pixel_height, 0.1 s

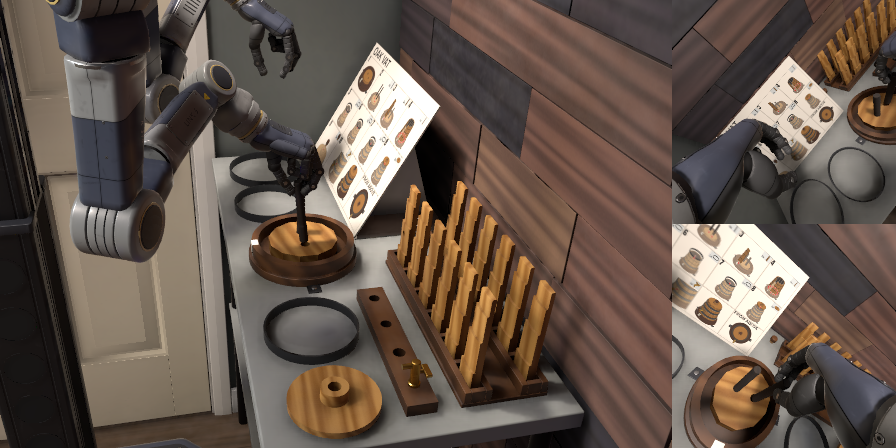R -54 554 1092, 13 99 3, 97 -13 22, 7, tips 15 37 124, 24 59 125, 6 59 125, -10 44 55, -22 42 51. L -113 437 1376, 0 100 0, -100 0 9, 24, tips 15 -27 125, 24 -67 126, 6 -66 125, -10 -40 66, -21 -39 60. Base. Camera 703, 1 50 87, 100 -3 0

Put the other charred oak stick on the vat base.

R295187147501500499493t501513496i499493497m500494497r500499500l500500500 L273069266500500500499t500500500i500500499m500500500r499500500l500500500 B500500500
